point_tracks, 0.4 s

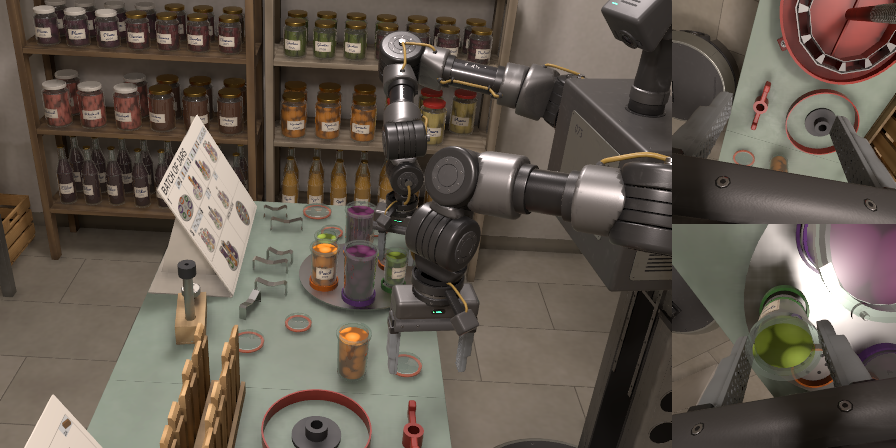R 136 74 1686, -4 86 50, -96 -18 22, 57. L 129 196 1063, -4 87 50, -100 1 -9, 87. Base. Camera 993, 4 -87 -50
0: (400.0, 209.2, 1.626)
1: (412.2, 259.1, 1.678)
2: (378.8, 252.8, 1.695)
10: (434.7, 291.8, 1.003)
11: (388.7, 362.5, 1.058)
12: (463.1, 360.2, 1.068)
base: (0.000, 0.000, 0.000)

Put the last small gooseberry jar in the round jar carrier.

0: (399.0, 215.8, 1.634)
1: (409.0, 264.9, 1.686)
2: (380.1, 259.3, 1.701)
10: (434.7, 291.9, 1.003)
11: (388.6, 362.6, 1.057)
12: (463.1, 360.3, 1.067)
